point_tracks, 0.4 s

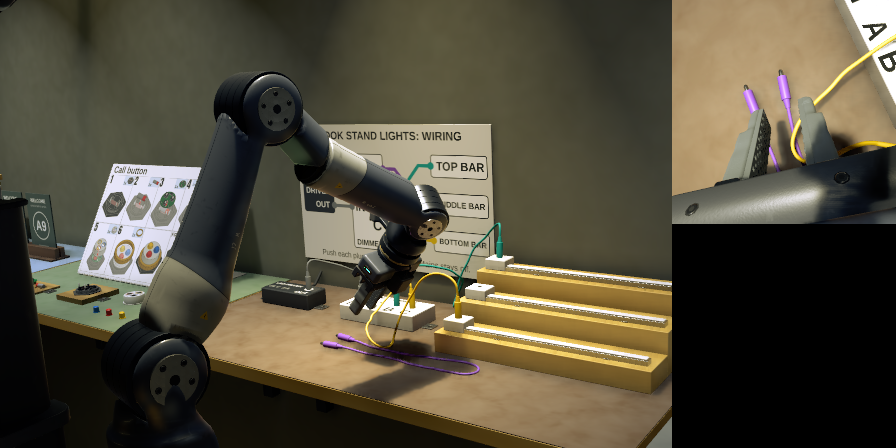R 48 139 1416, -40 70 59, 70 -19 69, 26. Base. Camera 497, -7 -98 -20
0: (393.1, 255.9, 1.346)
1: (353.6, 306.2, 1.400)
2: (371.6, 299.5, 1.432)
base: (0.000, 0.000, 0.000)

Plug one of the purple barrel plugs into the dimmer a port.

0: (394.0, 272.6, 1.339)
1: (351.5, 316.2, 1.402)
2: (370.6, 309.6, 1.432)
